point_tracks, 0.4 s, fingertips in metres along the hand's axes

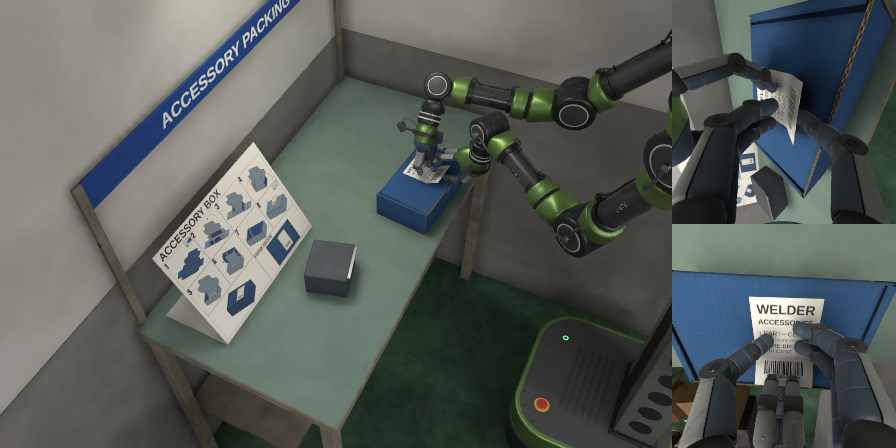R 244 -163 1884, 3 67 74, 44 -68 59, 21, tips 0 -20 145, 12 18 146, -12 18 147. L 290 -147 1853, -58 15 80, 60 74 29, 18, tips 0 20 146, 12 -15 146, -12 -15 147. Base. Camera 2259, -5 -65 -76
0: (425.2, 132.1, 1.794)
1: (419.3, 169.6, 1.872)
2: (424.6, 160.4, 1.896)
3 thumb: (0.000, -0.020, 0.145)
4 index: (0.012, 0.018, 0.146)
5 middle: (-0.012, 0.018, 0.147)
10: (472.7, 159.8, 1.756)
11: (444.3, 174.8, 1.858)
12: (436.5, 164.1, 1.847)
13 thumb: (0.000, 0.020, 0.146)
14 index: (0.012, -0.015, 0.146)
15 middle: (-0.012, -0.015, 0.147)
base: (0.000, 0.000, 0.000)

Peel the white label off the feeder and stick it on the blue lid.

0: (425.3, 133.7, 1.800)
1: (419.0, 172.0, 1.875)
2: (425.2, 161.3, 1.904)
3 thumb: (0.000, -0.020, 0.146)
4 index: (0.012, 0.025, 0.149)
5 middle: (-0.012, 0.025, 0.149)
10: (477.0, 160.9, 1.750)
11: (448.2, 175.8, 1.852)
12: (440.8, 165.6, 1.841)
13 thumb: (0.000, 0.018, 0.145)
14 index: (0.012, -0.016, 0.146)
15 middle: (-0.012, -0.016, 0.147)
